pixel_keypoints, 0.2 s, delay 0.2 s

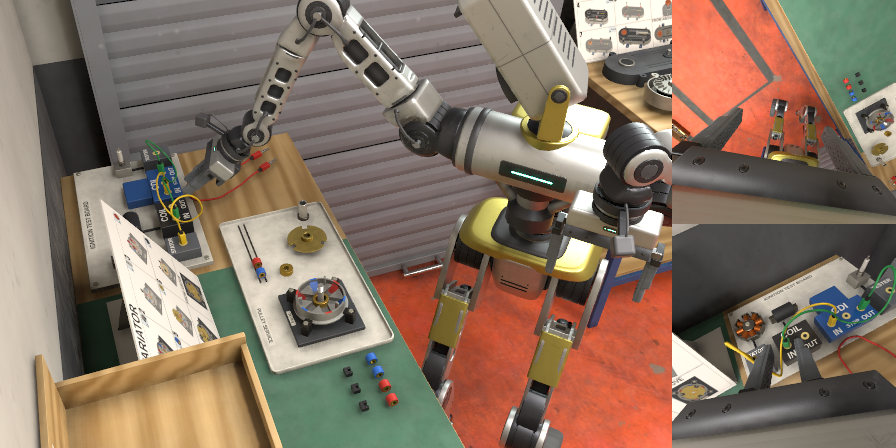R -315 -87 1544, -74 53 42, -5 -66 75, 30. L 361 74 997, 0 75 66, -89 -31 35, 110. Base. Camera 1096, 0 -75 -66

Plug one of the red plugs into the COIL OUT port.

R388336508368413510363394509 L778479500710555500803601500
